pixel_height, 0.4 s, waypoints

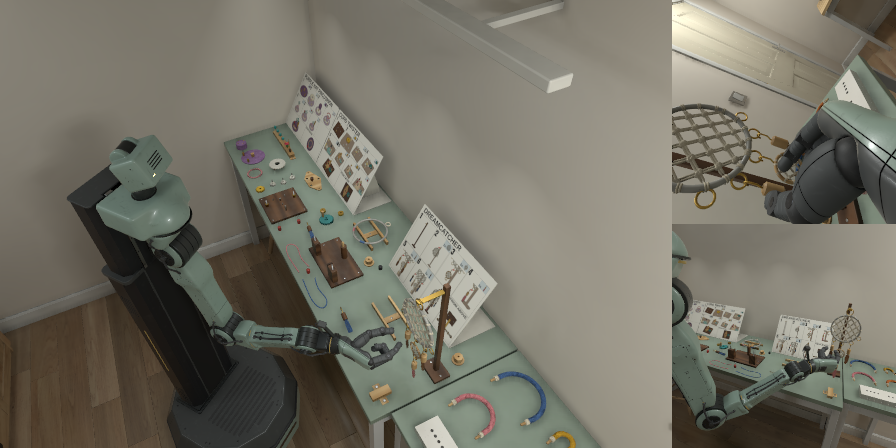R 80 1303 826, 91 -17 37, 40 23 -89, 14, tips 19 32 148, 21 80 150, 8 52 89, -14 49 79. Base. Camera 1519, -5 70 71, 100 7 0

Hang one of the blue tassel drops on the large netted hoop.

R380335207465498514499t500500500i500500500m500500500r500500500 B500500500
